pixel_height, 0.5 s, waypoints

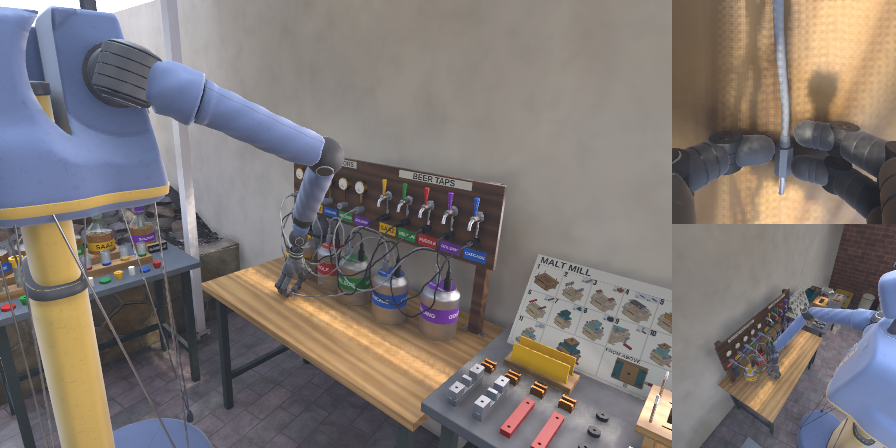R -181 839 1622, -15 98 9, -61 -2 -79, 14, tips 0 -19 158, 15 17 160, -15 17 160. Base. Camera 845, 1 31 95, 100 -2 0

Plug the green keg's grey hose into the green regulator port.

R289292006500500500495t500500500i500491500m500498500 B500500500
